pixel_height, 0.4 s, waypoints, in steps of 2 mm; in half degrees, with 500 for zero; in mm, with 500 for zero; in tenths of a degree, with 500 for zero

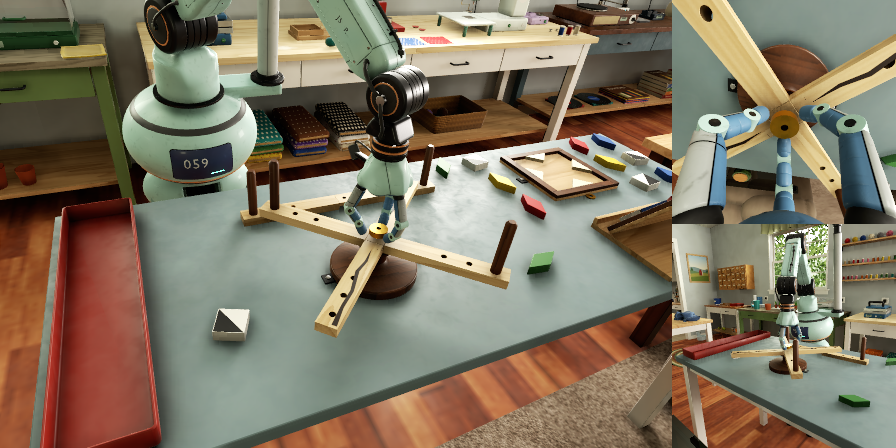R 107 492 686, -1 100 -1, 100 1 9, 40, tips 0 -28 146, 25 14 146, -24 14 146. Base. Camera 1371, 4 58 81, 100 -6 0

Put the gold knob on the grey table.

R377227440500595500500t500500500i499500500m500499500 B500500500
